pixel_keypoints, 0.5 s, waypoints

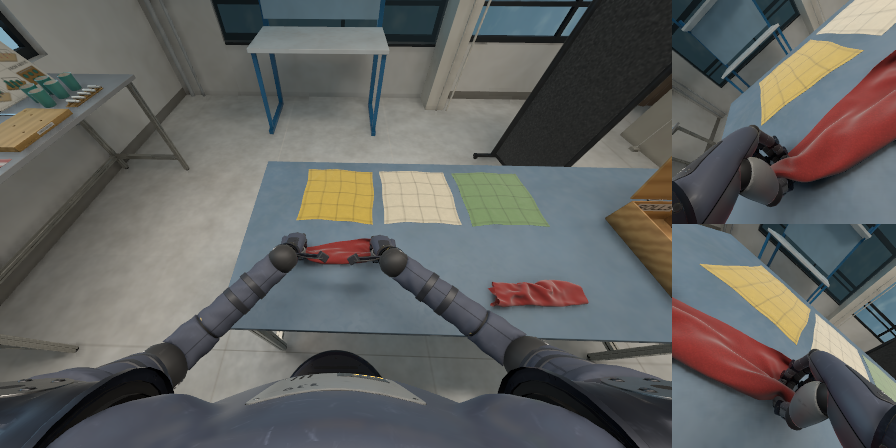R 133 112 784, 0 53 85, 2 -85 53, 13, tips 16 36 122, 21 63 125, 4 65 125, -13 62 122, -28 64 109. L -118 104 790, 0 53 85, -1 85 -53, 13, tips 16 -36 122, 21 -63 125, 4 -66 124, -12 -63 122, -28 -65 109. Base. Head 0 54. Camera 715, 0 -58 -81

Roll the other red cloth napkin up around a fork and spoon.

R542521503537549506536541499t500502499i500497499m500498499r500497500l500498500 L461517502465546505466537498t500496500i500503499m500503500r500503500l500502500 B500500500 E500500
